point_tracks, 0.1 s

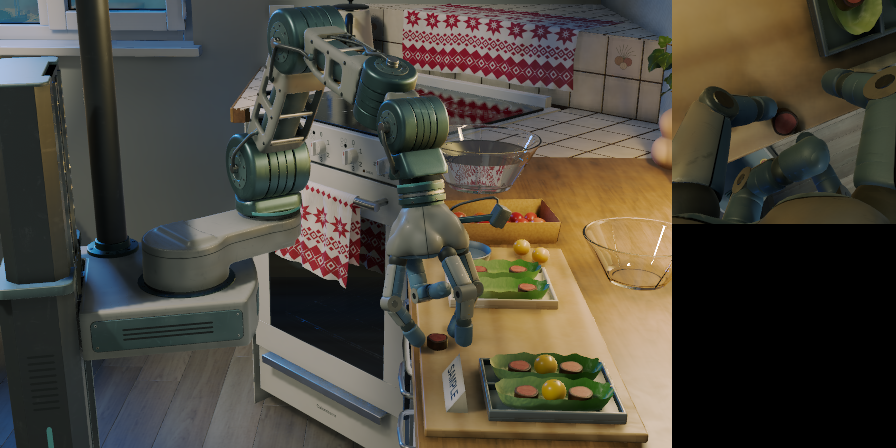R 131 133 1215, 13 99 5, -91 14 -40, 34, tips 0 -22 157, 58 0 157, 0 31 158, 23 0 98. Base. Camera 566, 0 -94 -33
0: (425.8, 234.2, 1.209)
1: (456.1, 323.6, 1.226)
2: (419.2, 331.5, 1.204)
3: (0.000, -0.022, 0.157)
4: (0.058, 0.000, 0.157)
5: (0.000, 0.031, 0.158)
6: (0.023, 0.000, 0.098)
base: (0.000, 0.000, 0.000)

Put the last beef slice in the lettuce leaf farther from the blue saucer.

0: (425.6, 236.4, 1.211)
1: (456.1, 325.6, 1.227)
2: (419.2, 333.5, 1.206)
3: (0.000, -0.023, 0.157)
